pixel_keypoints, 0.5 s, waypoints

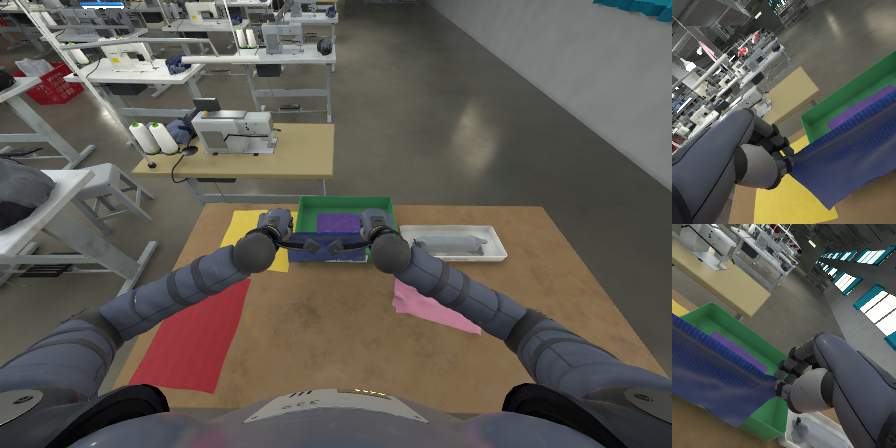R 82 24 629, -1 35 94, -1 -94 35, 0, tips 15 45 122, 21 58 125, 4 57 124, -12 54 122, -27 56 110. L -134 25 630, 0 36 93, 0 93 -36, 0, tips 16 -44 122, 20 -57 125, 4 -54 124, -12 -52 122, -28 -54 110. Base. Head 0 52. Camera 785, 0 -61 -79

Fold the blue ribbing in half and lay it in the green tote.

R558455554547488545547479545t502512495i499490497m500499500r500501500l500500500 L469455554473489545474480545t501487494i499511496m500503499r500500500l500500500 B500500500
